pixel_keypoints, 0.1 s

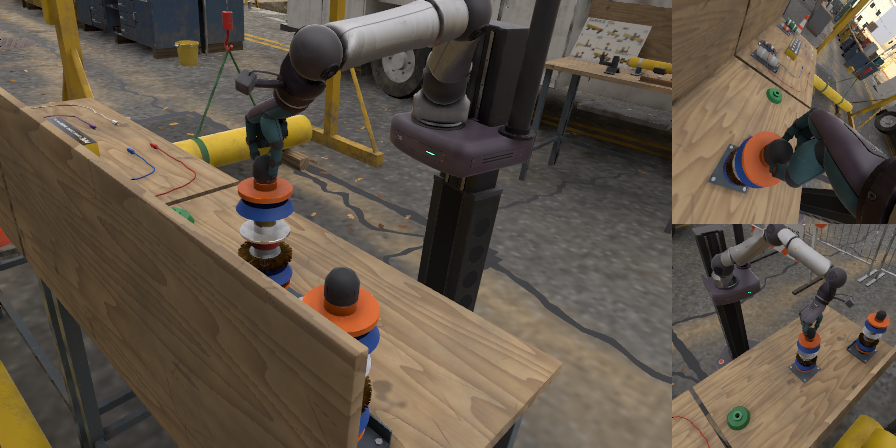R -125 -105 915, -6 88 47, -64 -40 66, 22, tips 15 19 124, 15 68 124, 7 45 63, -10 43 56, -22 42 51. Base. Camera 653, 6 -87 -48

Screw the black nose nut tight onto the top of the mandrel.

R429309499432415504428406497t505536488i505471489m500500500r500500500l501500500 B500500500
